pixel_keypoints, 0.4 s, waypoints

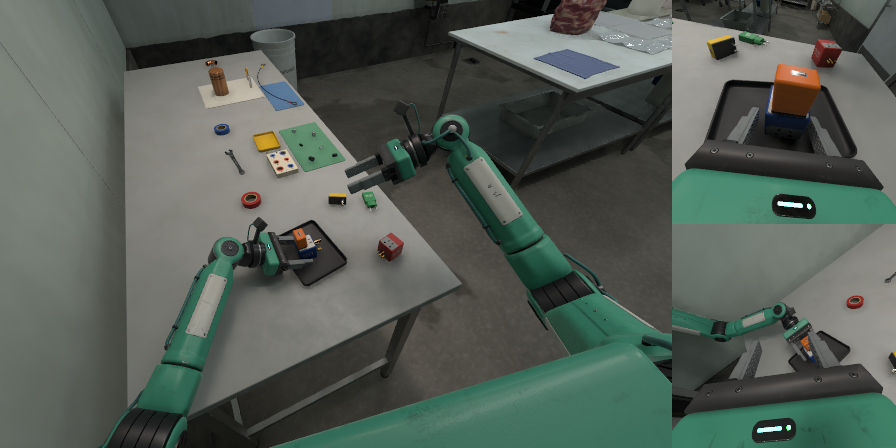R 35 -95 640, -91 38 20, -4 -54 84, 69. L -92 76 836, 82 1 58, 42 69 -60, 72. Camera 692, 0 -67 -74

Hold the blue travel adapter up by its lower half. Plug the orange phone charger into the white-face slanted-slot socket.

R569397500 L400525406453542411442504416
